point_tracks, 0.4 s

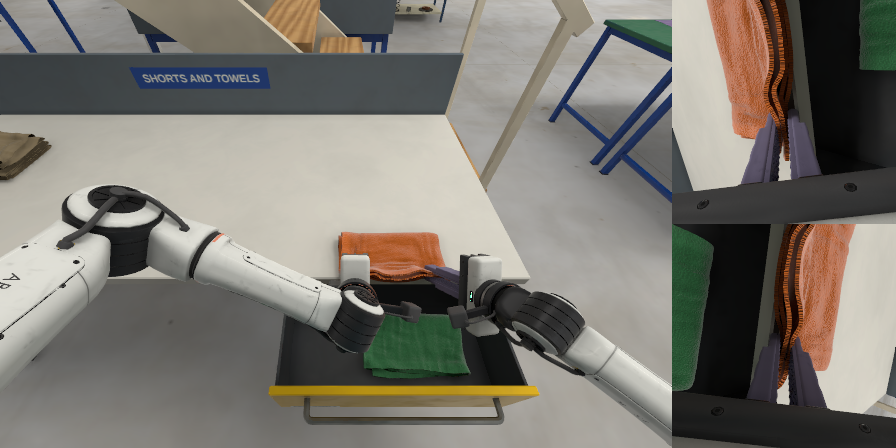R 213 109 606, -24 -7 97, 0 -100 -7, 10. L 42 109 608, 7 -6 100, 0 100 6, 10. Base. Head 0 49. Camera 1356, 0 -65 -76
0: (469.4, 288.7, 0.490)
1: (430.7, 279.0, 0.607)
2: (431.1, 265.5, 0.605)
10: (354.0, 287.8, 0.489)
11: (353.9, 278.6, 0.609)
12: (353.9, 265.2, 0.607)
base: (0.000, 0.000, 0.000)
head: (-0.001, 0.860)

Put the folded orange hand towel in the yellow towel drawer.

0: (471.5, 282.4, 0.482)
1: (432.0, 273.6, 0.599)
2: (432.1, 264.5, 0.598)
10: (354.4, 281.9, 0.480)
11: (354.1, 273.7, 0.600)
12: (354.2, 264.6, 0.600)
